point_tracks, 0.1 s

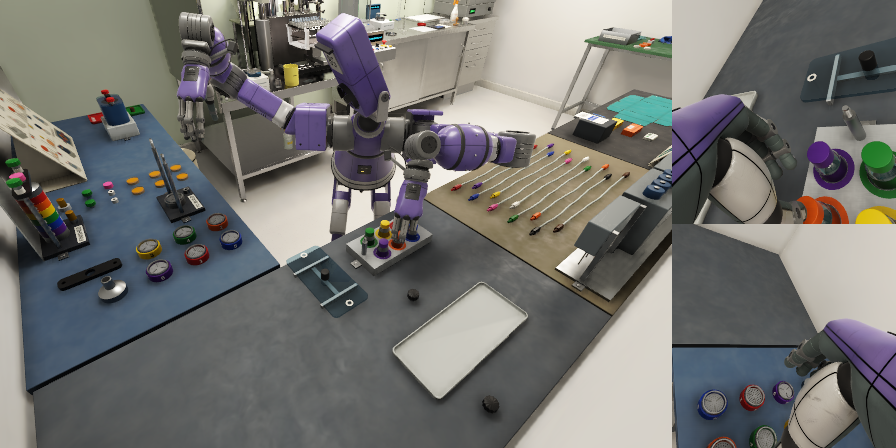R -327 -249 861, -1 77 64, -7 64 -77, 96, tips 15 -12 123, 21 106 124, 4 106 125, -13 107 122. L 166 20 883, -1 76 65, 26 -62 74, 29, tips 15 -25 124, 24 -69 125, 6 -69 125, -10 -41 64. Base. Camera 672, 1 -77 -64
0: (193.7, 75.1, 0.784)
1: (213.6, 115.5, 0.905)
2: (197.2, 134.8, 0.816)
3: (0.015, -0.012, 0.123)
4: (0.021, 0.106, 0.124)
5: (0.004, 0.106, 0.125)
6: (-0.013, 0.107, 0.122)
10: (405.7, 193.1, 0.806)
11: (400.2, 224.9, 0.901)
12: (397.8, 237.0, 0.865)
13: (0.015, -0.025, 0.124)
14: (0.024, -0.069, 0.125)
15: (0.006, -0.069, 0.125)
16: (-0.010, -0.041, 0.064)
base: (0.000, 0.000, 0.000)

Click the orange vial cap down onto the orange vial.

0: (193.6, 75.1, 0.784)
1: (213.6, 115.5, 0.905)
2: (197.1, 134.8, 0.816)
10: (405.1, 196.9, 0.807)
11: (399.6, 228.3, 0.902)
12: (397.2, 240.6, 0.866)
16: (-0.010, -0.040, 0.066)
